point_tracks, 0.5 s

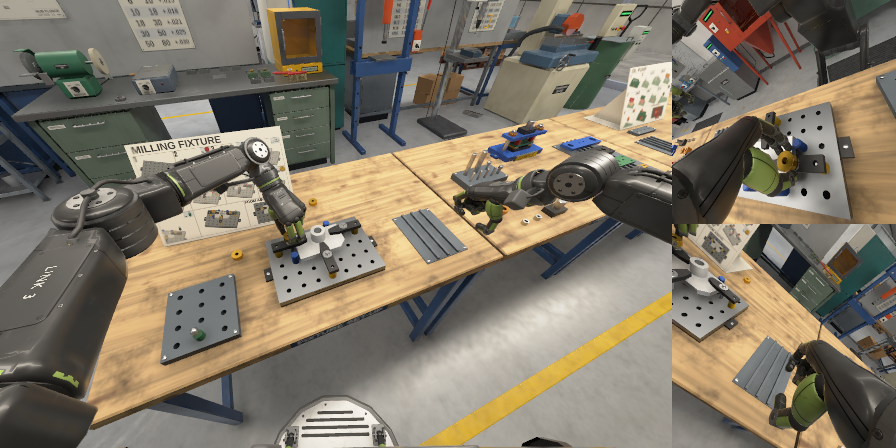R 323 -4 563, 0 69 72, -43 -65 62, 21, tips 16 21 106, 17 72 108, 6 44 74, -10 40 66, -21 39 60. L -129 32 627, -1 70 72, -75 -48 46, 28, tips 14 -24 125, 24 -66 125, 6 -68 125, -10 -43 56, -22 -41 51. Base. Head -1 46. Camera 570, 0 -69 -72
0: (492.1, 180.9, 0.476)
1: (474.6, 227.0, 0.550)
2: (461.1, 215.9, 0.576)
3: (0.016, 0.021, 0.106)
4: (0.017, 0.072, 0.108)
5: (0.006, 0.044, 0.074)
6: (-0.010, 0.040, 0.066)
7: (-0.021, 0.039, 0.060)
10: (280.2, 200.9, 0.541)
11: (281.8, 230.4, 0.638)
12: (293.3, 239.3, 0.616)
13: (0.014, -0.024, 0.125)
14: (0.024, -0.066, 0.125)
15: (0.006, -0.068, 0.125)
16: (-0.010, -0.043, 0.056)
17: (-0.022, -0.041, 0.051)
base: (0.000, 0.000, 0.000)
head: (-0.018, 0.804)

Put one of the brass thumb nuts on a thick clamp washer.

0: (491.3, 180.7, 0.476)
1: (474.0, 226.8, 0.550)
2: (460.6, 215.8, 0.576)
3: (0.017, 0.022, 0.107)
10: (280.2, 201.2, 0.541)
11: (277.3, 236.5, 0.623)
12: (297.3, 233.5, 0.631)
13: (0.015, -0.021, 0.125)
14: (0.024, -0.071, 0.125)
15: (0.006, -0.069, 0.125)
16: (-0.010, -0.042, 0.059)
17: (-0.022, -0.041, 0.053)
